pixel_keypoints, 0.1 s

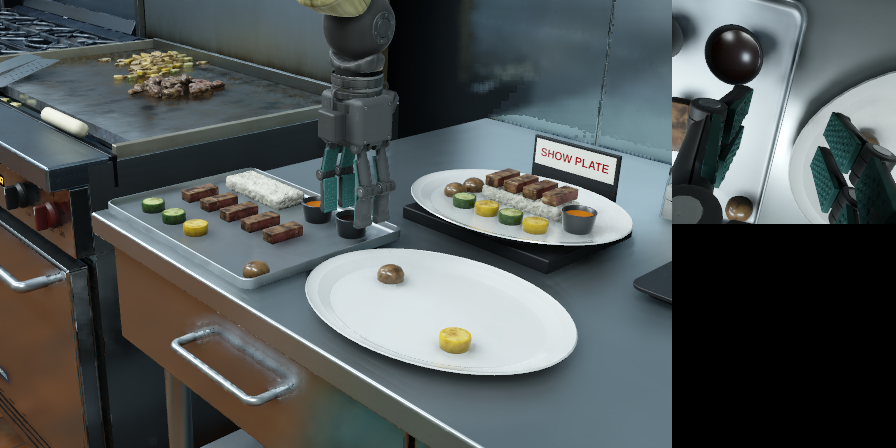R 24 -25 1111, -1 93 37, 61 30 -73, 59. Camera 458, 2 -93 -37

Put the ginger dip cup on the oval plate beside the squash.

R503322539485440537520465539
